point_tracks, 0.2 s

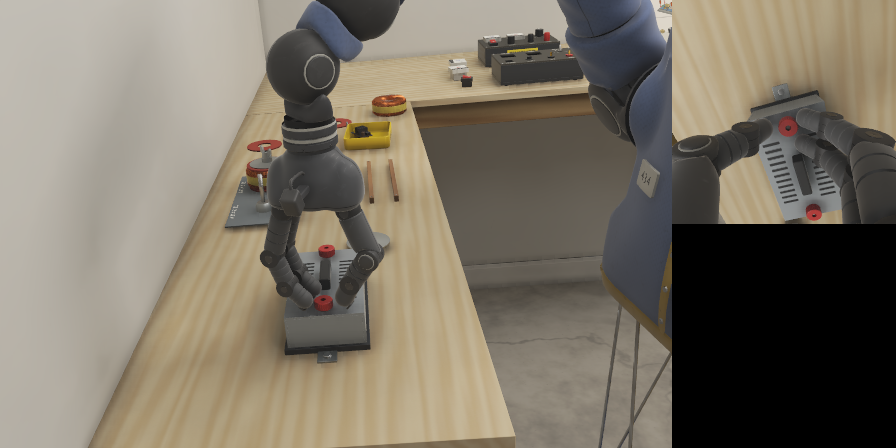R -12 77 867, 8 91 40, -94 -7 35, 24, tips 0 -24 176, 15 22 178, -15 23 178. Camera 494, -9 -91 -40
0: (315.1, 193.7, 0.819)
1: (342.0, 289.5, 0.860)
2: (307.6, 285.9, 0.875)
3: (0.000, -0.024, 0.176)
4: (0.015, 0.022, 0.178)
5: (-0.015, 0.023, 0.178)

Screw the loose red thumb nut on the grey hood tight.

0: (316.4, 195.6, 0.821)
1: (340.8, 287.9, 0.869)
2: (311.0, 290.7, 0.869)
3: (0.000, -0.020, 0.176)
4: (0.015, 0.018, 0.178)
5: (-0.015, 0.018, 0.178)
